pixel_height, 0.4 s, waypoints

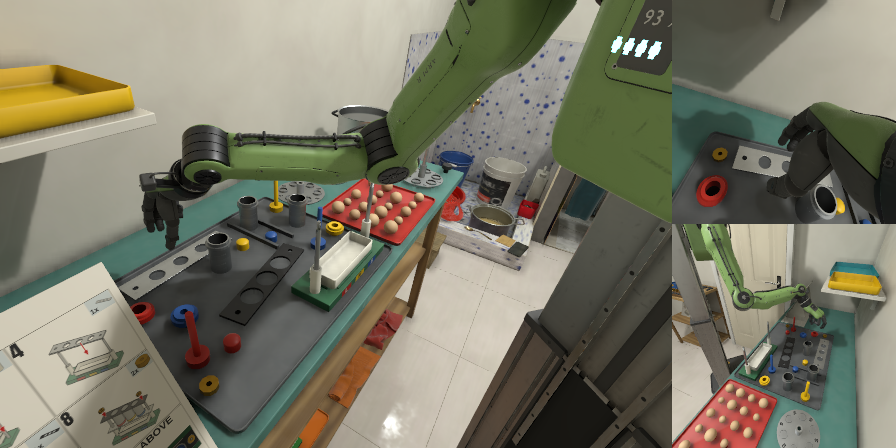R -290 394 536, -18 98 -9, -69 -6 72, 48, tips 15 15 125, 23 78 126, 6 78 126, -10 40 66. Base. Camera 545, 4 55 84, 100 -7 0

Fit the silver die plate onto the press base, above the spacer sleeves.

R174246053515486482500t500500500i500500500m500500500r500500500 B500500500
